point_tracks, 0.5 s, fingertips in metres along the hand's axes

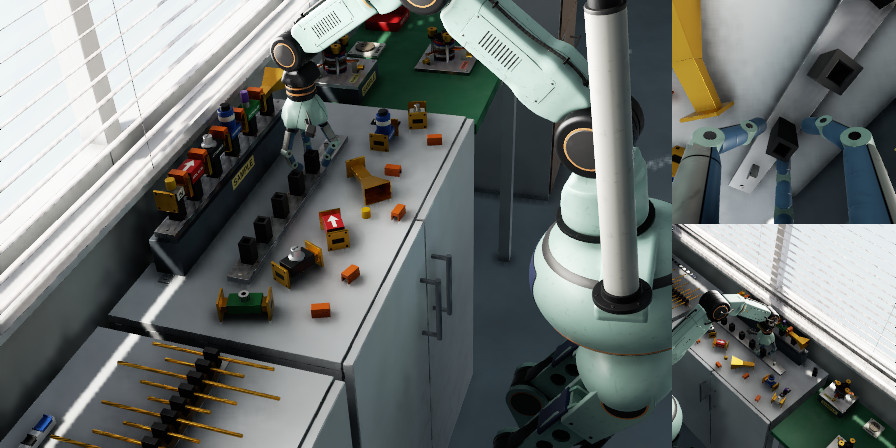R -53 -135 1850, 10 81 57, -94 -11 33, 46, tips 0 -31 146, 27 15 146, -27 15 146. Base. Camera 1002, -9 -81 -58
0: (302.7, 107.0, 1.781)
1: (324.6, 159.5, 1.839)
2: (295.2, 156.6, 1.861)
3 thumb: (0.000, -0.031, 0.146)
4 index: (0.027, 0.015, 0.146)
5 middle: (-0.027, 0.015, 0.146)
base: (0.000, 0.000, 0.000)

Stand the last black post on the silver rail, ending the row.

0: (301.2, 94.9, 1.765)
1: (323.9, 148.3, 1.823)
2: (293.3, 145.4, 1.845)
3 thumb: (0.000, -0.032, 0.146)
4 index: (0.028, 0.016, 0.147)
5 middle: (-0.028, 0.016, 0.147)
